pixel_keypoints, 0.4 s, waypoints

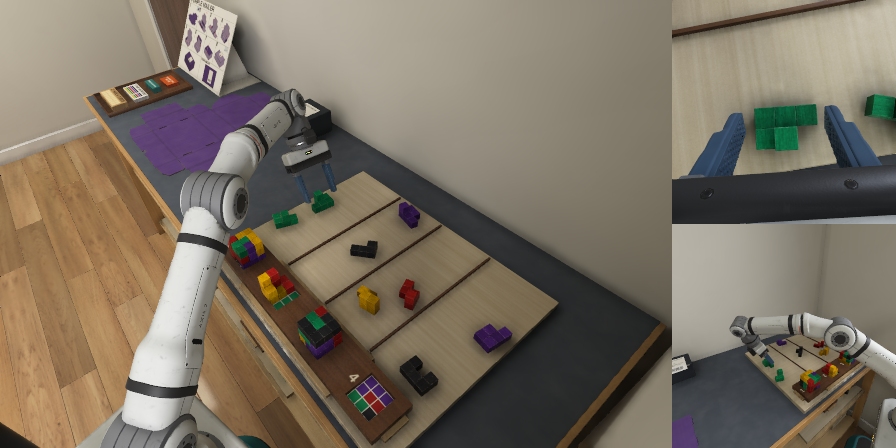R -41 -80 1054, 33 90 27, -84 41 -35, 65. Camera 725, -6 -72 -69

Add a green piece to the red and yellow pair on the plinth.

R468398517498454516470474517
